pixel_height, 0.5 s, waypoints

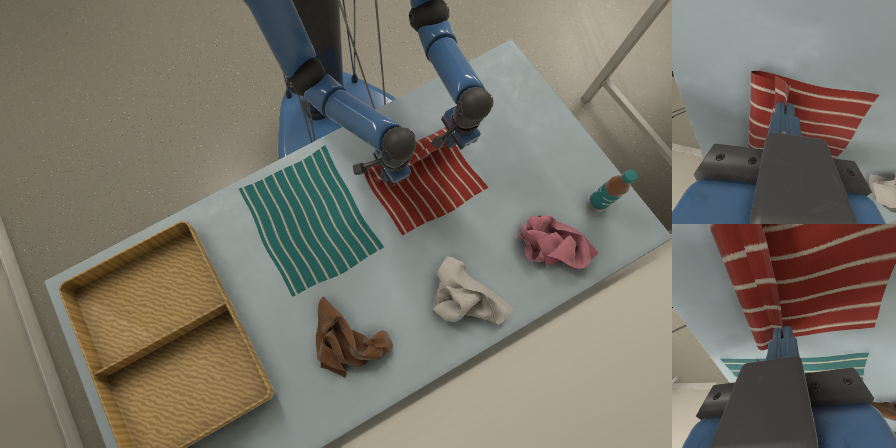R 82 1250 544, -6 99 10, 48 12 -87, 2. L 256 1250 640, -6 99 10, 48 11 -87, 2. Base. Camera 1318, -4 95 31, 100 4 0

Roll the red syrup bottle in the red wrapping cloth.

R387176062500500500498 L451143061500500500498 B500500500
